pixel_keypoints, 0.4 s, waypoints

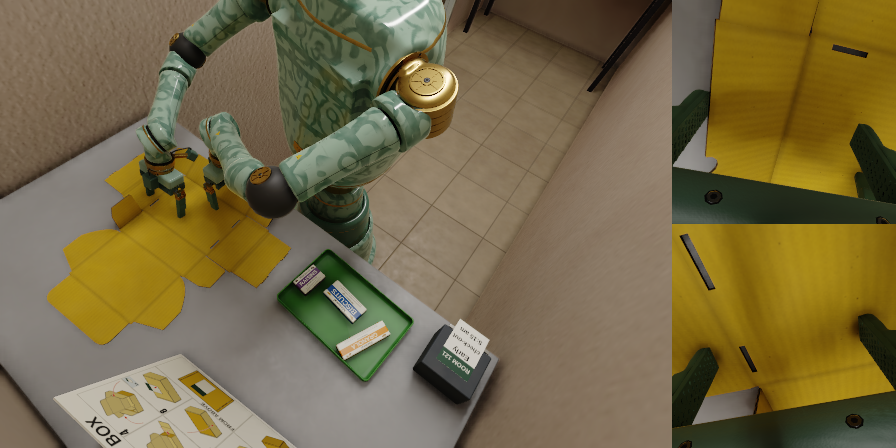R -469 -61 1016, -23 68 70, 82 52 -24, 109. L -288 -88 1007, -12 58 81, -54 64 -54, 110. Base. Camera 876, 9 -54 -84

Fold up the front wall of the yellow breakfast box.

R328423516316453516351491518 L389404500376472497409431500 B500500500
